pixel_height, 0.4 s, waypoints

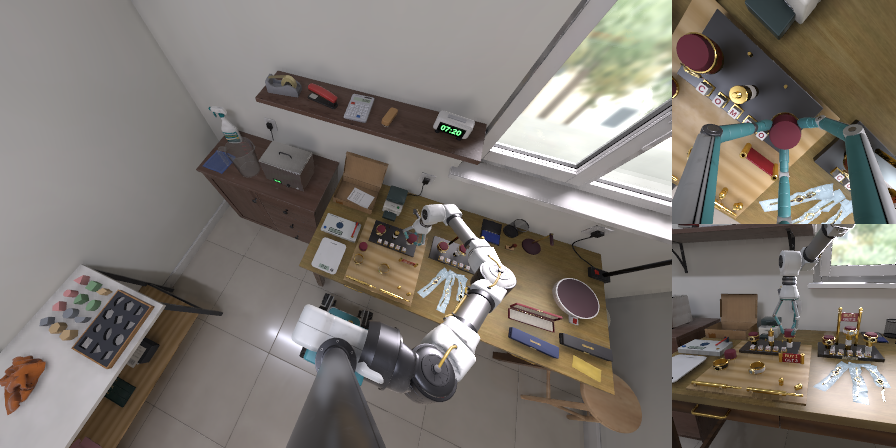R 417 1156 456, 0 100 0, 98 0 -18, 42, tips 0 -26 199, 25 14 199, -24 14 199. Base. Camera 1259, 0 91 43, 100 0 0

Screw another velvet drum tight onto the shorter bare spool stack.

R411237100500599500486t500522494i472485490m527484489 B500500500
